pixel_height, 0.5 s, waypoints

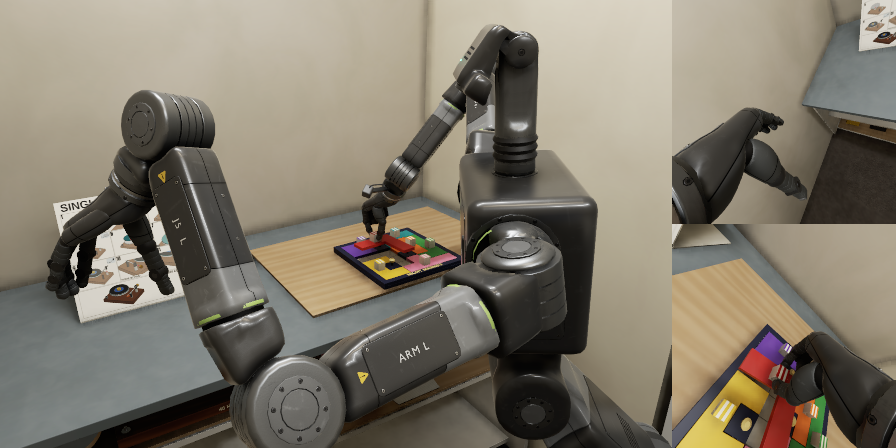R 89 583 1349, 3 100 0, -58 2 81, 8, tips 16 30 124, 16 62 125, 7 45 63, -10 42 56, -22 42 51. L -274 299 567, 0 100 0, 99 0 -17, 96, tips 15 12 123, 21 -106 124, 4 -106 125, -13 -107 122, -28 -104 102. Base. Camera 680, -1 38 93, 100 4 0

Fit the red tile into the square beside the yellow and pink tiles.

R375242067501513499492t501513496i502489496m500500500r500500500l501499501 L120282381500500500500 B500500500
